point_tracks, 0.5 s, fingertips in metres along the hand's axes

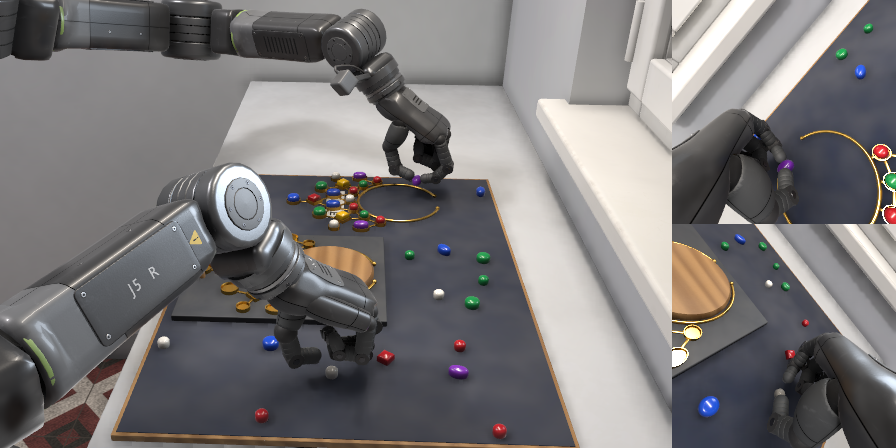R -6 138 722, -1 88 48, 95 -15 29, 6, tips 18 32 106, 18 63 108, 7 43 74, -10 40 65, -22 39 59. L 119 -59 1059, 0 87 49, -95 -16 28, 1, tips 18 -35 106, 18 -58 108, 6 -44 64, -10 -41 57, -21 -41 52. Base. Camera 491, 1 -88 -48
0: (329.6, 259.4, 0.664)
1: (315.9, 365.3, 0.718)
2: (341.1, 359.9, 0.726)
3 thumb: (0.018, 0.032, 0.106)
4 index: (0.018, 0.063, 0.108)
5 middle: (0.007, 0.043, 0.074)
6 ring: (-0.010, 0.040, 0.065)
7 little: (-0.022, 0.039, 0.059)
10: (421.5, 103.6, 1.000)
11: (409.6, 181.1, 1.062)
12: (423.9, 183.2, 1.056)
13 thumb: (0.018, -0.035, 0.106)
14 index: (0.018, -0.058, 0.108)
15 middle: (0.006, -0.044, 0.064)
16 ring: (-0.010, -0.041, 0.057)
17 little: (-0.021, -0.041, 0.052)
base: (0.000, 0.000, 0.000)

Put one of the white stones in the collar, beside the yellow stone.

0: (334.8, 265.5, 0.661)
1: (320.6, 371.4, 0.715)
2: (346.0, 366.2, 0.722)
5 middle: (0.007, 0.043, 0.073)
6 ring: (-0.010, 0.040, 0.066)
7 little: (-0.021, 0.039, 0.059)
10: (360.7, 115.6, 0.941)
11: (354.5, 195.7, 1.006)
12: (363.3, 201.1, 0.992)
13 thumb: (0.018, -0.042, 0.103)
14 index: (0.019, -0.052, 0.105)
15 middle: (0.006, -0.045, 0.063)
16 ring: (-0.010, -0.044, 0.055)
17 little: (-0.021, -0.042, 0.051)
